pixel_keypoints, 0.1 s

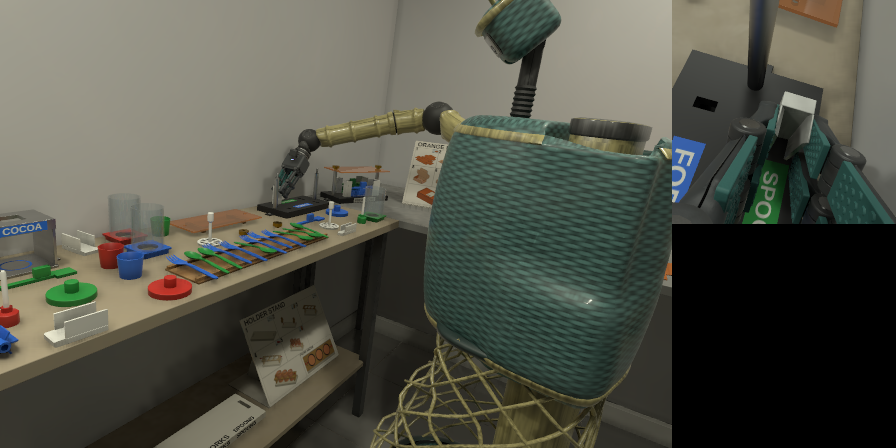R -200 -123 1627, -43 84 -33, -83 -22 51, 20. Base. Camera 404, 10 -96 -26

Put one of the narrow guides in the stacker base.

R459410500450451498438447502 B500500500
